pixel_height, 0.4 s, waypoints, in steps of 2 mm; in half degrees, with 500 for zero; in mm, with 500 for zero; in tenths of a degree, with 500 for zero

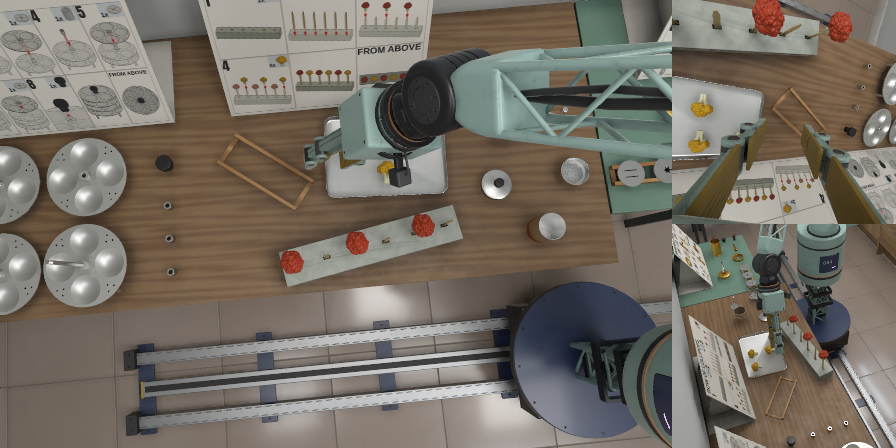R -11 811 228, -42 91 3, -90 -42 -11, 58. Base. Camera 1807, 0 99 13, 100 0 0

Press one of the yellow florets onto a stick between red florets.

R345118456477497449500 B500500500
